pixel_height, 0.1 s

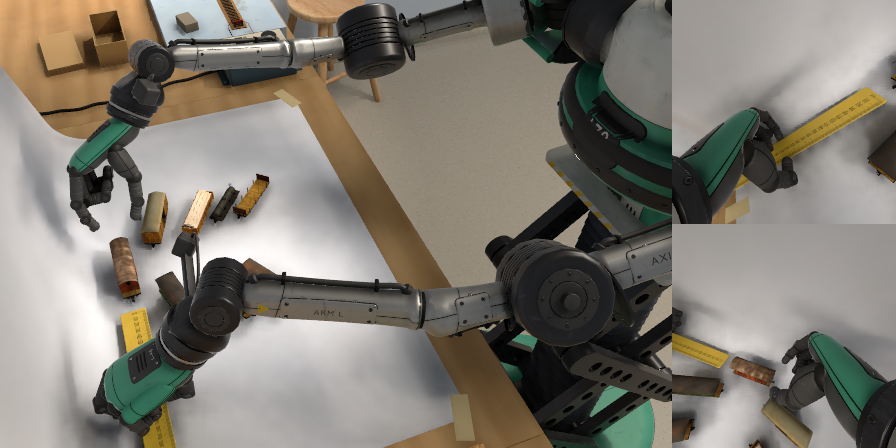R -308 650 638, 17 90 -40, -93 1 -36, 26, tips 15 18 124, 15 75 125, 6 43 74, -10 40 66, -22 39 60. L -214 709 379, 0 100 3, 94 -1 35, 18, tips 17 -24 107, 17 -68 108, 6 -45 64, -10 -41 58, -22 -41 52. Camera 723, 0 72 69, 100 -1 0

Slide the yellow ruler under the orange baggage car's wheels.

R112215074500500500501i499500500m500500499r500500499l500500500 L151406015500501500485t500498499i501505498m500501500r500500500l501501501
